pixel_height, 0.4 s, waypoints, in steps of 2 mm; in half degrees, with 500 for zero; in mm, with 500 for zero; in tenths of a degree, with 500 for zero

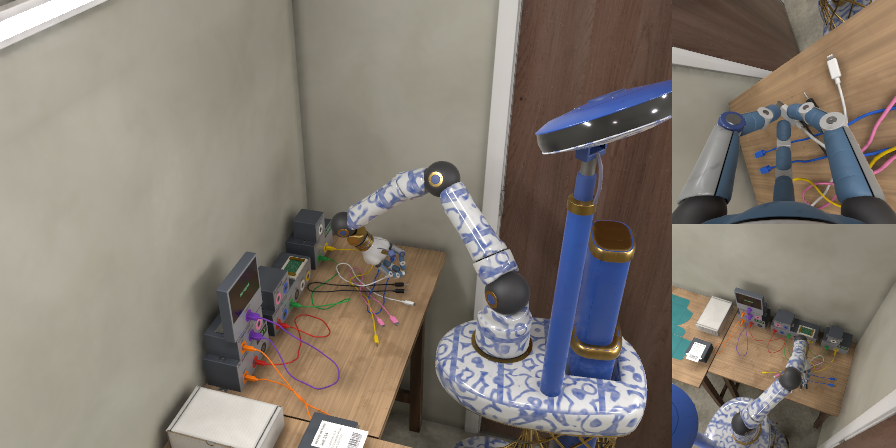R 136 1269 1715, 65 75 12, -74 66 -15, 10, tips 0 -13 146, 12 6 147, -12 6 147. Base. Camera 2189, -2 54 84, 100 4 0

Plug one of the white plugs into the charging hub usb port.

R394259463501448500490t500500500i484500492m518497490 B500500500
